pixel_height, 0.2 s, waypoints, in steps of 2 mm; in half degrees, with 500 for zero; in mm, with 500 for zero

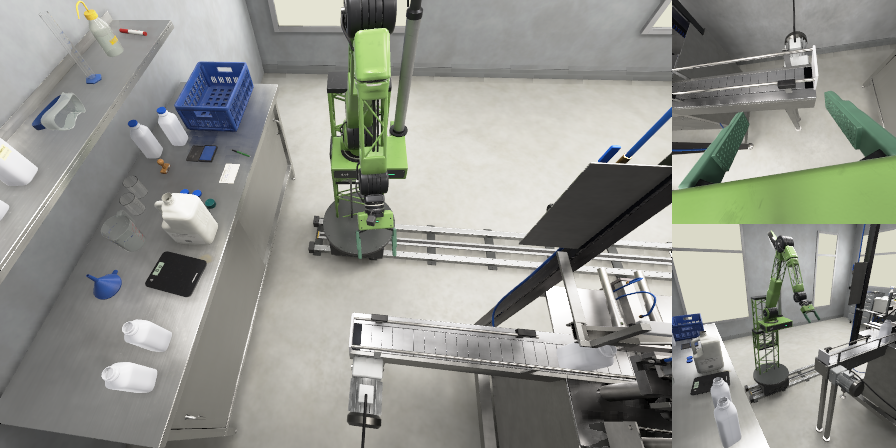R 79 995 489, 4 68 -73, -100 0 -6, 104. Camera 2177, -5 85 52, 100 6 0

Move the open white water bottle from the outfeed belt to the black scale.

R395250591500489500500
